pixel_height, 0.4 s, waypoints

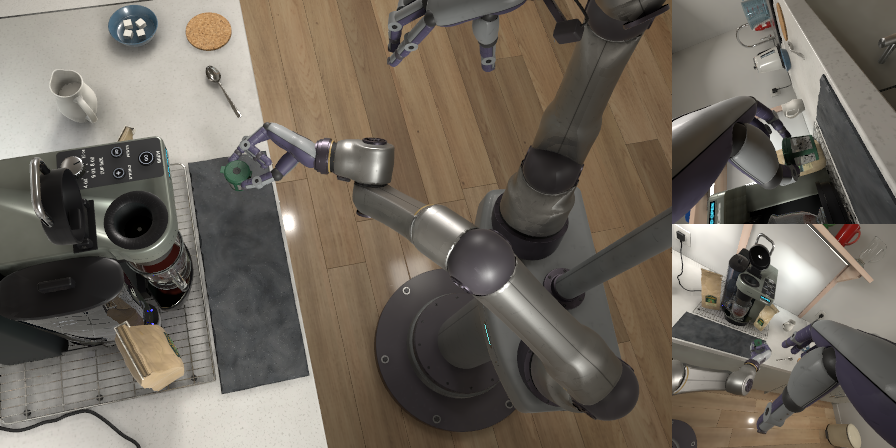R 186 653 484, 0 100 0, -99 0 11, 106, tips 16 -12 136, 28 115 137, 5 116 138, -18 116 134. L -109 1014 482, -84 30 -45, 50 14 -85, 17, tips 16 -21 137, 25 -77 138, 6 -32 87, -11 -28 76. Camera 1099, 6 94 35, 100 -7 0

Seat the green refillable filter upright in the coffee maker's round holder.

R441056446 L234157171500500500485t502488498i499512498m500501493r500501495
